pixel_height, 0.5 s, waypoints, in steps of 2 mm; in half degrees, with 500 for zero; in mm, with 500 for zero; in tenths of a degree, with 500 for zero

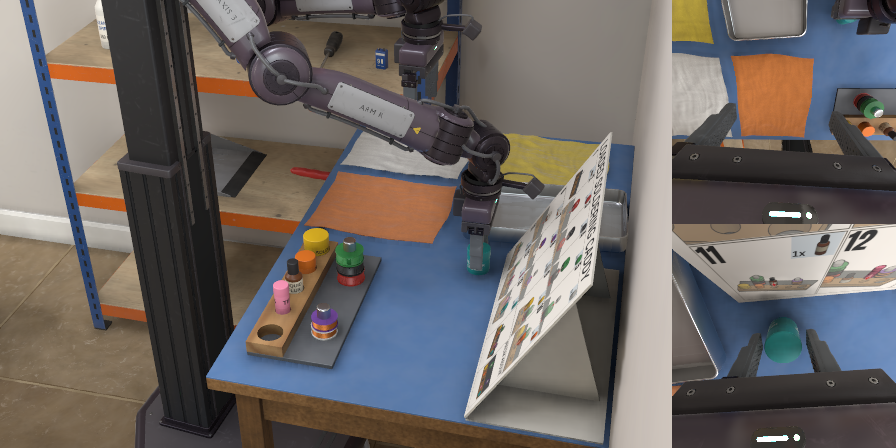R 207 938 1364, 0 100 0, -29 0 -96, 51. L 119 731 1530, 0 100 0, -37 0 -93, 110. Base. Camera 1755, -2 54 84, 100 4 0

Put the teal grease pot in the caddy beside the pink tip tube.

R478252407500500500497 L420103512 B500500500
